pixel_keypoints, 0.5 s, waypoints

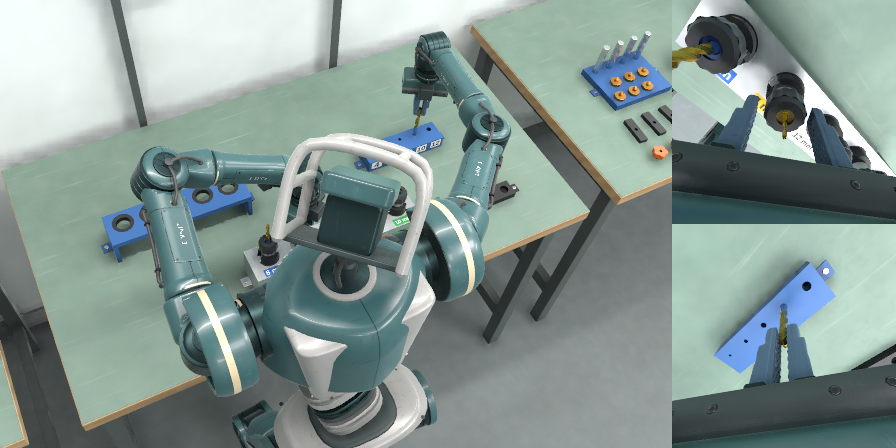R 211 -288 1886, -6 57 82, 100 8 1, 9. L -75 12 1651, -6 57 82, 50 -70 52, 52. Base. Camera 2307, 6 -57 -82

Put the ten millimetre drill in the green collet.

R590276500579328500586329500 L467458500472495497460519503 B500500500
